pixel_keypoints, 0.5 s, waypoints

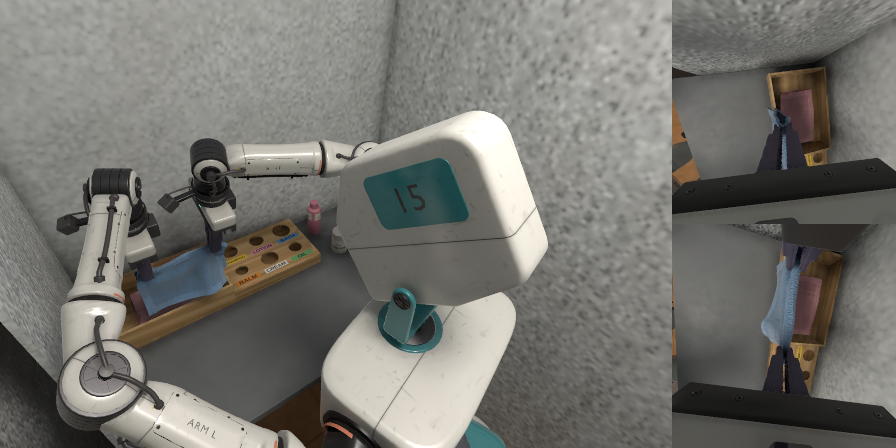R -276 48 877, -20 62 76, -54 -72 44, 4. L -399 101 809, -19 61 77, -55 -71 43, 8. Base. Camera 1666, 4 -75 -66

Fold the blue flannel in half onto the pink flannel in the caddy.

R367480523370527530367518525 L291519527299555526302567532 B500500500
